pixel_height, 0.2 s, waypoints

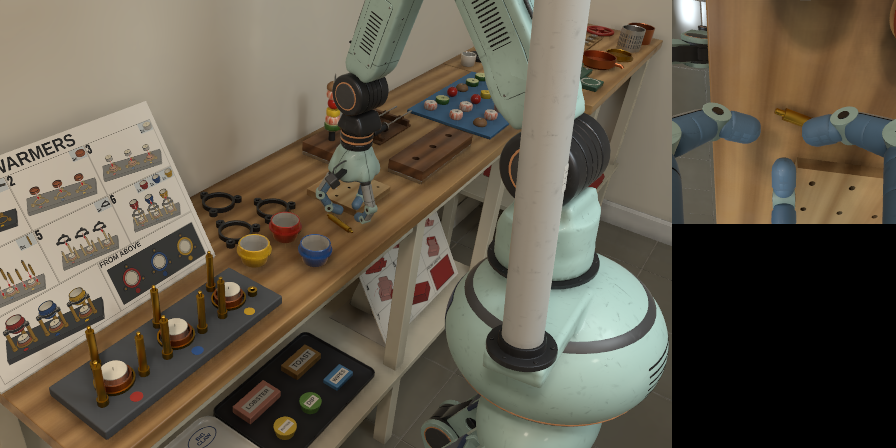R 68 691 1075, 0 100 -1, -54 1 84, 31, tips 0 -26 133, 19 11 133, -19 11 133. Base. Camera 737, 3 55 83, 100 -6 0

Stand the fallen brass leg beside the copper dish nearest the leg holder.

R350212047500500500496t500500499i497498499m503498499 B500500500
